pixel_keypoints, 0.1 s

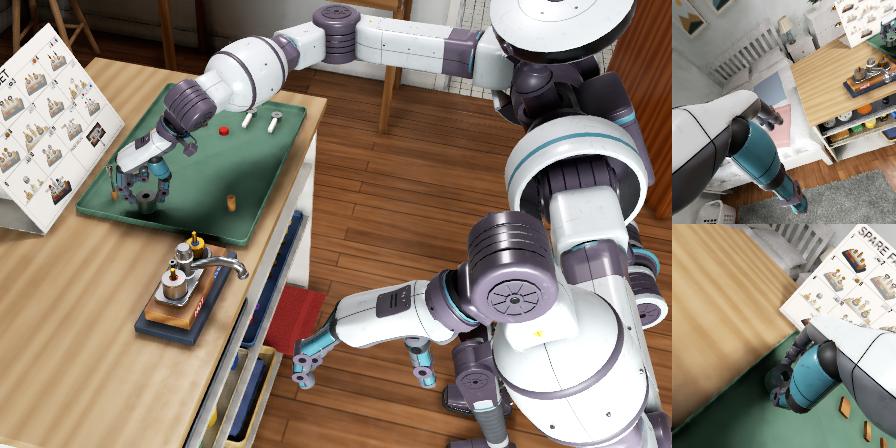R -423 -62 1546, -6 72 69, -99 5 -14, 23, tips 21 27 153, 23 85 155, 9 55 80. L 38 176 837, -7 72 69, 100 9 0, 119, tips 21 14 152, 30 -130 154, 6 -130 154. Camera 1927, 6 -73 -68

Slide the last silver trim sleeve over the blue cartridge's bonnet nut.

R302379483316444483303446485t501512498i501489498m500501499 L542621500588725500473709500
